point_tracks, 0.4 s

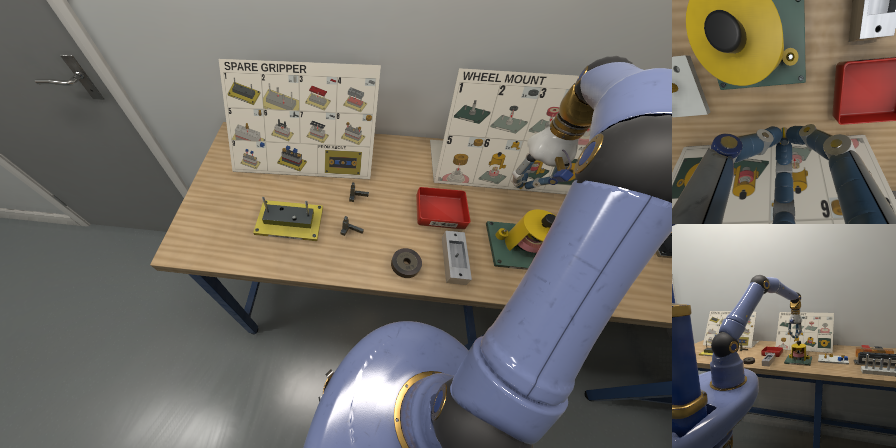R 453 -102 701, 1 55 84, -75 -55 37, 6, tips 0 -11 146, 10 6 146, -8 5 147. Base. Head 19 57. Camera 664, 0 -55 -83
0: (554.9, 141.3, 0.601)
1: (529.2, 183.1, 0.697)
2: (518.6, 177.8, 0.706)
3: (0.000, -0.011, 0.146)
4: (0.010, 0.006, 0.146)
5: (-0.008, 0.005, 0.147)
base: (0.000, 0.000, 0.000)
head: (0.335, 0.987)

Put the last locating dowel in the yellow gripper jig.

0: (499.8, 131.3, 0.616)
1: (480.9, 172.6, 0.714)
2: (472.9, 169.3, 0.720)
3: (0.000, -0.005, 0.143)
4: (0.002, 0.002, 0.142)
5: (0.000, 0.000, 0.142)
